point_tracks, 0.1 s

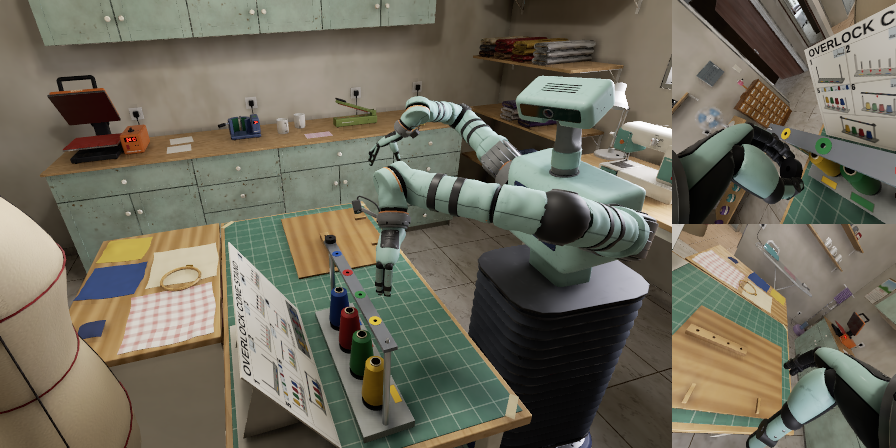R 171 -208 1333, 4 87 49, -97 -8 23, 81, tips 13 -10 103, 18 89 104, 3 90 105. L 96 121 768, 4 87 49, 15 -49 86, 21, tips 13 -21 104, 20 -55 105, 5 -55 105. Base. Camera 1607, -4 -88 -48
0: (385.4, 127.7, 1.275)
1: (399.4, 163.0, 1.321)
2: (370.2, 161.7, 1.345)
3: (0.013, -0.010, 0.103)
4: (0.018, 0.089, 0.104)
5: (0.003, 0.090, 0.105)
10: (384.7, 232.0, 0.710)
11: (383.9, 278.0, 0.786)
12: (383.0, 290.9, 0.750)
13: (0.013, -0.021, 0.104)
14: (0.020, -0.055, 0.105)
15: (0.005, -0.055, 0.105)
base: (0.000, 0.000, 0.000)

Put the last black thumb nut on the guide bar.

0: (385.4, 127.6, 1.275)
1: (399.4, 162.9, 1.321)
2: (370.2, 161.6, 1.345)
10: (386.3, 237.6, 0.657)
11: (384.2, 288.9, 0.726)
12: (385.5, 297.8, 0.704)
13: (0.014, -0.032, 0.102)
14: (0.019, -0.049, 0.104)
15: (0.005, -0.052, 0.104)
